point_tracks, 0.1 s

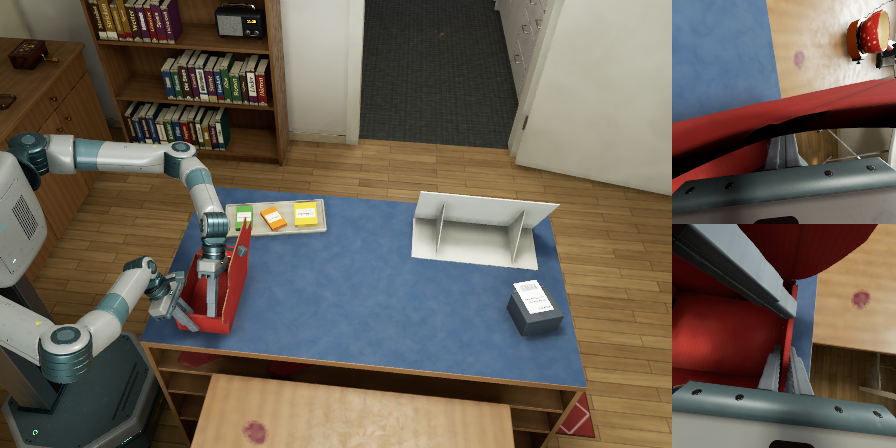R -421 300 1656, 41 67 62, -11 71 -69, 13. L -361 257 1615, -7 98 17, -9 17 -98, 0. Base. Camera 1429, 1 -70 -72
0: (169.9, 300.1, 1.581)
1: (195.5, 318.8, 1.667)
2: (192.3, 328.1, 1.645)
10: (212.3, 271.5, 1.595)
11: (209.8, 312.5, 1.605)
12: (211.9, 310.3, 1.625)
base: (0.000, 0.000, 0.000)

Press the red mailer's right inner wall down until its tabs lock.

0: (170.3, 301.0, 1.583)
1: (195.8, 319.8, 1.669)
2: (192.6, 329.0, 1.646)
10: (212.5, 274.7, 1.600)
11: (210.4, 315.3, 1.613)
12: (212.5, 313.0, 1.633)
